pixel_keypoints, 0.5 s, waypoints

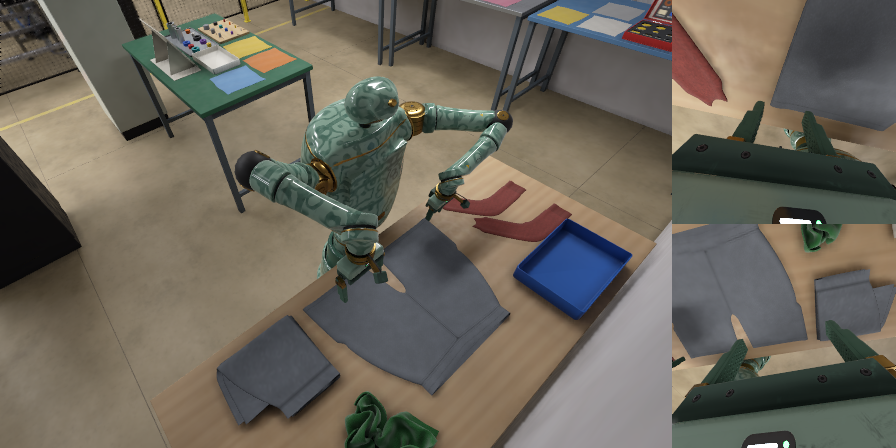R 64 149 947, 6 66 75, -74 53 -41, 110. L 380 -42 1452, -7 54 84, -74 53 -41, 54. Base. Camera 1975, -6 -66 -75

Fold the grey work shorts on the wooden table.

R523545500542564500505610500 L603457509588492509600477508 B500500500
